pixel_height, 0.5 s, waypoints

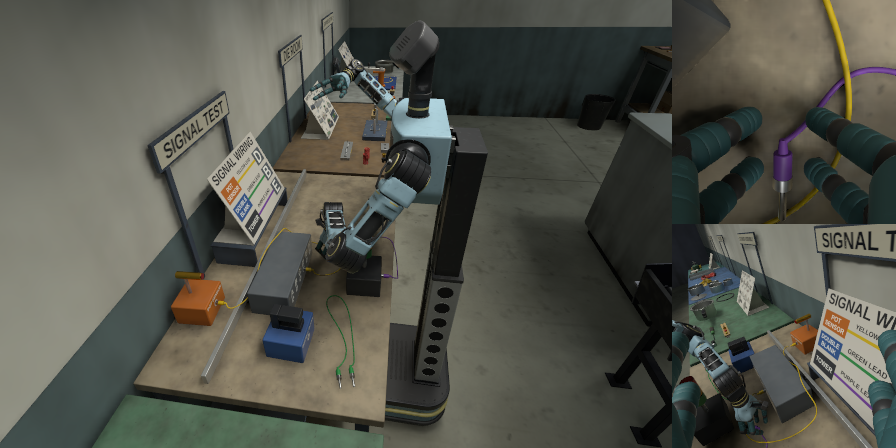R -46 431 1479, -52 16 -84, -81 21 55, 112, tips 19 -66 131, 19 66 131, -19 66 131, -19 -66 131. L -48 947 1102, -9 99 11, 78 0 63, 26, tips 19 21 131, 19 -21 131, -19 -21 131, -19 21 131. Base. Camera 973, -1 59 81, 100 3 0

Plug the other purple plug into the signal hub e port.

R326091543500500500500 L329255015500500500501t500500500i500501499m500500500r500500500 B500500500
